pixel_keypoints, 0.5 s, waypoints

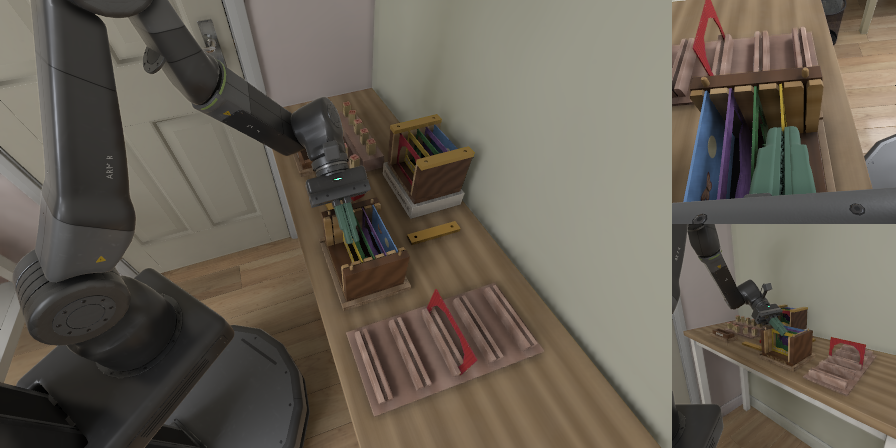R 29 23 577, 28 96 -3, -95 27 -14, 1. Camera 576, -6 -63 -78

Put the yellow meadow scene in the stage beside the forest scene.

R497426499524514501506521498
